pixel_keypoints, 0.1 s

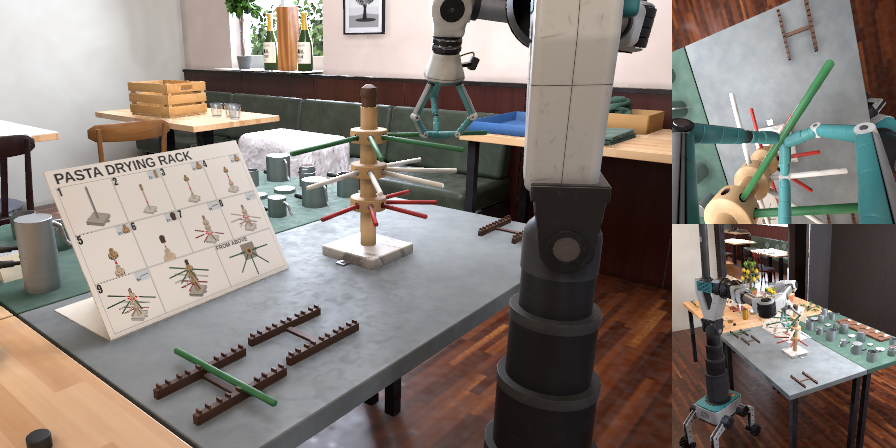R 222 -171 1314, -1 88 48, 5 48 -87, 4, tips 0 -13 166, 5 4 167, -4 4 167. Base. Camera 470, -1 -96 -29

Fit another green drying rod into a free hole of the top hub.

R603302500596380498599384502t500507497i492494494m508494494 B500500500
